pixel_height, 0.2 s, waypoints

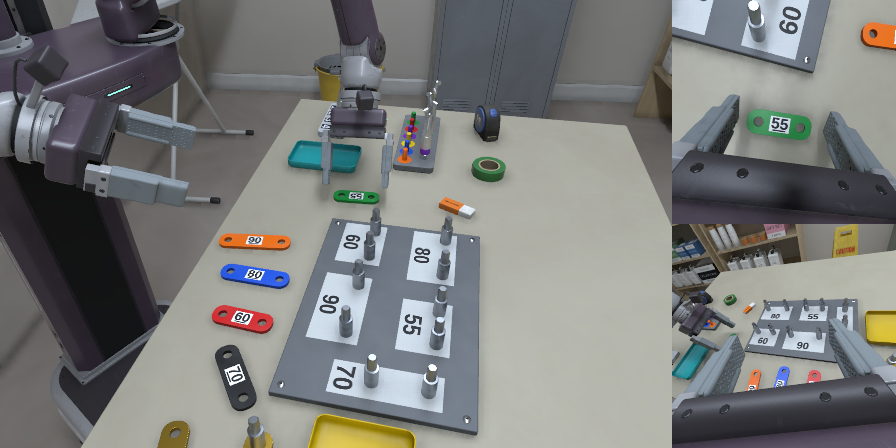R -179 298 483, 91 38 14, 12 8 -99, 94. L 26 509 759, -7 87 -50, -99 1 15, 94. Camera 557, -1 63 78, 100 2 0

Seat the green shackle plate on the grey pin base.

R179162259500500500500 L355185033500500500500
